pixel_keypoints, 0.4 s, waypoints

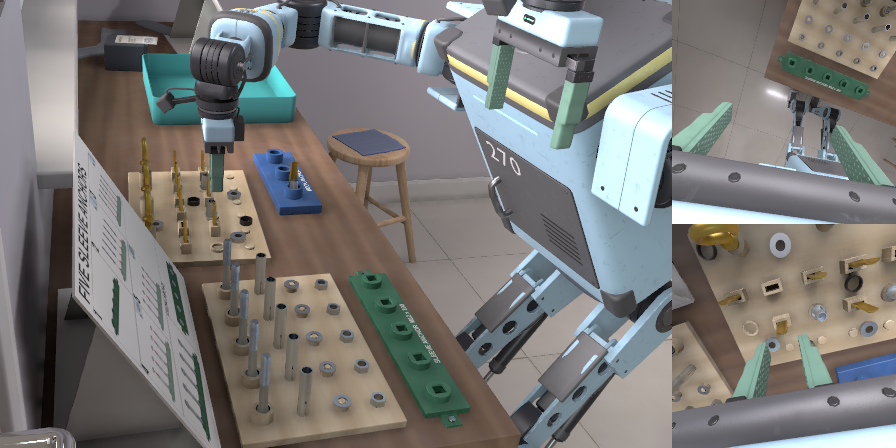R -207 -77 1319, -9 87 48, -21 -49 85, 32. L 209 -118 838, -9 88 47, -41 -46 79, 110. Base. Camera 689, 9 -88 -47

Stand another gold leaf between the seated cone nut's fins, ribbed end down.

R379368512379473512376453511 L713172500655307500726370500 B500500500
